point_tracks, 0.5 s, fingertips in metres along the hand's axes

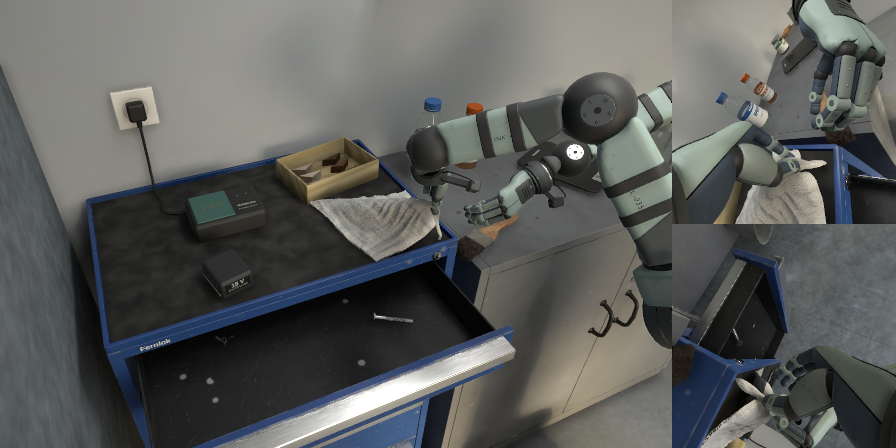R 270 -21 1022, -78 23 58, -40 54 -74, 22, tips 13 22 105, 18 57 105, 3 57 106, -10 57 102. L 195 -32 1032, 0 80 60, -35 56 -75, 0, tips 14 -35 104, 14 -47 106, 5 -38 53, -8 -36 47. Camera 806, 0 -79 -61
0: (535.8, 196.4, 0.952)
1: (476.0, 206.6, 1.037)
2: (471.6, 217.9, 1.006)
3 thumb: (0.013, 0.022, 0.105)
4 index: (0.018, 0.057, 0.105)
5 middle: (0.003, 0.057, 0.106)
6 ring: (-0.010, 0.057, 0.102)
10: (441.9, 153.0, 0.960)
11: (433.6, 209.6, 1.024)
12: (435.7, 204.1, 1.039)
13 thumb: (0.014, -0.035, 0.104)
14 index: (0.014, -0.047, 0.106)
15 middle: (0.005, -0.038, 0.053)
16 ring: (-0.008, -0.036, 0.047)

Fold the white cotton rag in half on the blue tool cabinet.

0: (519.4, 203.1, 0.967)
1: (460.9, 212.3, 1.050)
2: (456.9, 224.4, 1.019)
3 thumb: (0.012, 0.022, 0.105)
5 middle: (0.003, 0.057, 0.105)
10: (443.0, 148.7, 0.954)
11: (434.3, 205.7, 1.019)
12: (436.5, 200.2, 1.034)
13 thumb: (0.016, -0.062, 0.089)
14 index: (0.019, -0.017, 0.088)
